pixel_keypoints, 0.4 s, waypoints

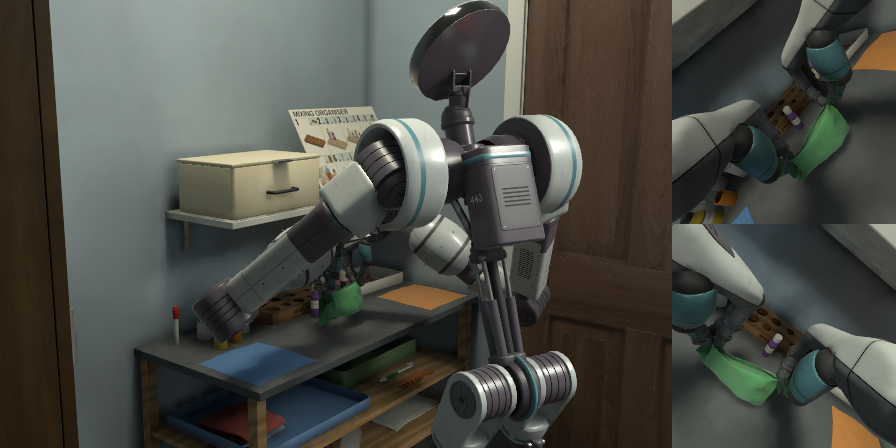R 64 161 2266, 0 98 20, -81 -12 58, 0, tips 21 51 151, 29 69 154, 6 67 153. L -28 187 2162, -5 98 21, 44 21 -87, 0, tips 20 -44 153, 29 -60 154, 6 -57 152. Base. Camera 718, 0 -98 -19

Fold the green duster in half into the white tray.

R535515525537572525532570525t501506498i500494498m500501500 L509529524507589526504586526t503487496i500509497m500500500 B500500500
